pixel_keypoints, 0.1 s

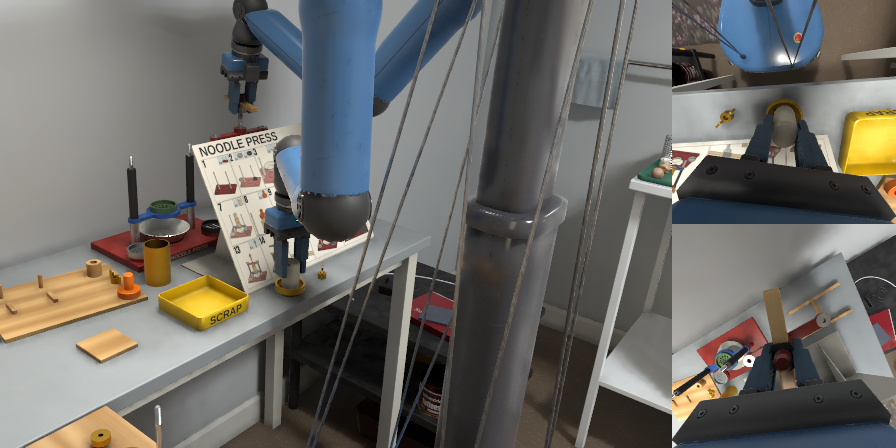R -219 -270 1500, -17 84 52, 84 -15 52, 27. L -88 84 1254, -6 93 37, -80 17 -57, 32. Base. Camera 595, 6 -93 -37

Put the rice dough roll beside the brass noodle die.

R410248500400324504409323495 L456479501438573497469561505 B500500500
